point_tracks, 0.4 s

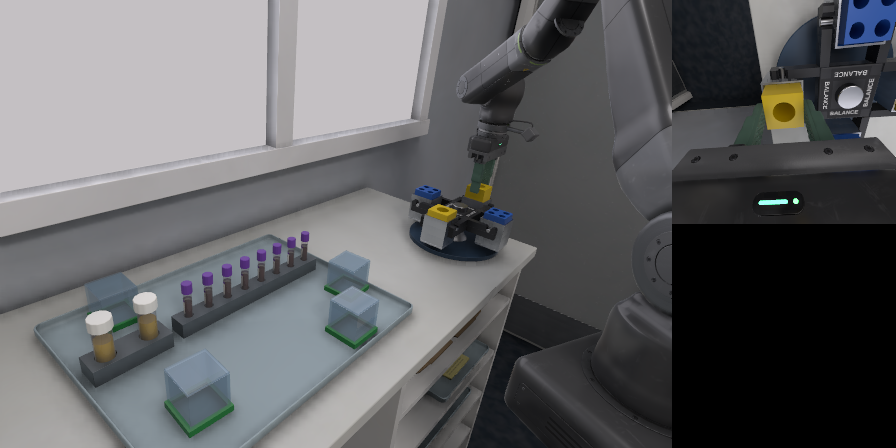R 348 -94 1041, -8 90 42, -65 27 -71, 45. Base. Camera 1264, 8 -90 -42
0: (490.4, 135.1, 0.990)
1: (484.5, 181.5, 1.063)
2: (473.2, 187.2, 1.018)
base: (0.000, 0.000, 0.000)

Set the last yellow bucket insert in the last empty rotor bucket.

0: (488.7, 142.2, 0.996)
1: (482.2, 188.4, 1.066)
2: (472.6, 193.3, 1.027)
